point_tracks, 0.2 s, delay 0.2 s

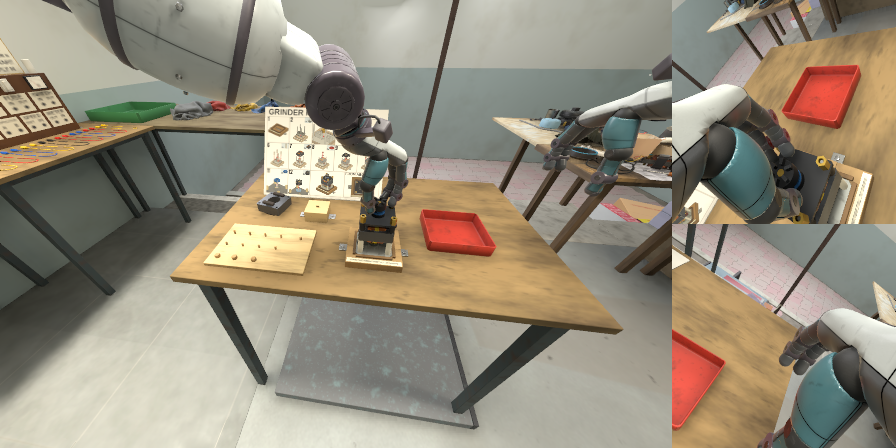R 489 -104 459, 0 79 61, 13 -60 79, 90, tips 22 3 153, 34 113 155, 9 113 154. L 97 -49 496, 0 80 60, -76 39 -52, 38, tips 21 -29 153, 34 -87 155, 9 -87 154. Base. Head 4 38. Camera 419, 0 -79 -61
0: (618.1, 107.2, 0.387)
1: (594.3, 184.6, 0.416)
2: (555.8, 161.7, 0.503)
3: (0.022, 0.003, 0.153)
4: (0.034, 0.113, 0.155)
5: (0.009, 0.113, 0.154)
10: (385.9, 146.3, 0.424)
11: (369.9, 205.3, 0.481)
12: (387.1, 196.4, 0.511)
13: (0.021, -0.029, 0.153)
14: (0.034, -0.087, 0.155)
15: (0.009, -0.087, 0.154)
base: (0.000, 0.000, 0.000)
head: (0.075, 0.661)

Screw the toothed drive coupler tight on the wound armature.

0: (616.8, 107.5, 0.388)
1: (593.4, 184.7, 0.417)
2: (555.0, 161.8, 0.504)
4: (0.034, 0.114, 0.155)
10: (385.7, 146.9, 0.424)
11: (375.2, 207.6, 0.476)
12: (380.9, 194.8, 0.518)
